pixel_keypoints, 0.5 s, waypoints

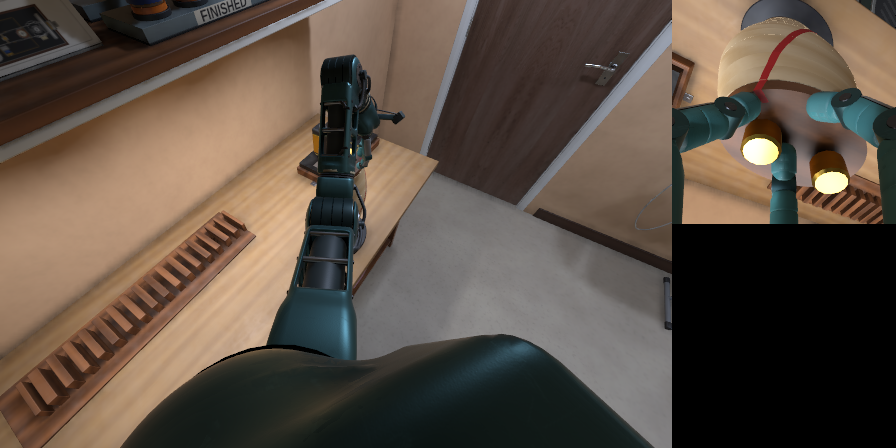R 51 -175 708, 0 59 81, -57 66 -49, 36, tips 0 -26 152, 23 13 153, -24 14 153. Base. Head -36 54. Camera 830, 0 -59 -81

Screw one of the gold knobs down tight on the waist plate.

R515329521518384515508398521t500500500i500500500m501499500 B500500500
